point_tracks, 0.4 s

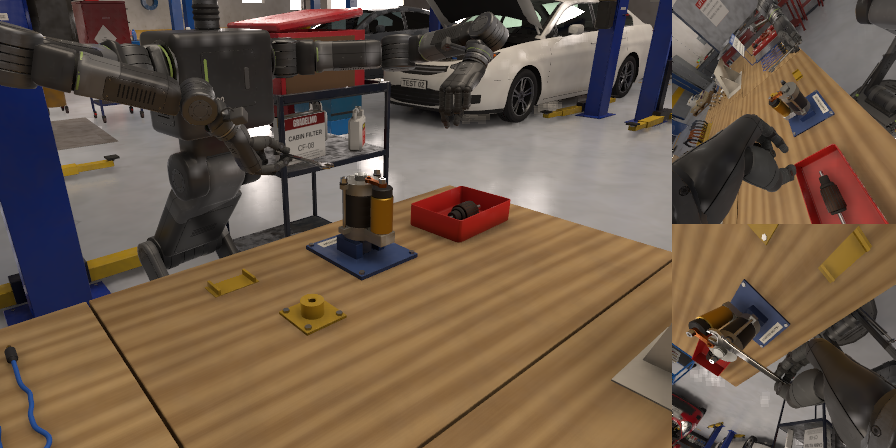R -112 -151 1078, 73 -14 67, -6 96 26, 0, tips 15 40 124, 24 55 125, 6 54 124, -10 43 56, -22 42 51. L 277 -246 1193, 2 92 39, 72 -28 63, 10, tips 15 -29 124, 15 -65 125, 6 -43 74, -10 -40 66, -21 -39 60. Base. Camera 1312, -2 -92 -39
0: (235.4, 155.8, 0.998)
1: (283.4, 148.6, 1.076)
2: (283.1, 157.9, 1.081)
3: (0.015, 0.040, 0.124)
4: (0.024, 0.055, 0.125)
5: (0.006, 0.054, 0.124)
6: (-0.010, 0.043, 0.056)
7: (-0.022, 0.042, 0.051)
10: (454.4, 68.0, 1.147)
11: (454.3, 119.4, 1.203)
12: (447.1, 121.2, 1.184)
13: (0.015, -0.029, 0.124)
14: (0.015, -0.065, 0.125)
15: (0.006, -0.043, 0.074)
16: (-0.010, -0.040, 0.066)
17: (-0.021, -0.039, 0.060)
base: (0.000, 0.000, 0.000)

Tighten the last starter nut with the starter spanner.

0: (245.5, 151.0, 1.043)
1: (296.5, 146.2, 1.104)
2: (296.0, 155.2, 1.110)
3: (0.015, 0.053, 0.119)
4: (0.022, 0.048, 0.122)
5: (0.006, 0.051, 0.123)
6: (-0.010, 0.043, 0.055)
7: (-0.021, 0.041, 0.051)
10: (454.3, 68.8, 1.148)
11: (454.2, 120.0, 1.204)
12: (446.9, 121.9, 1.185)
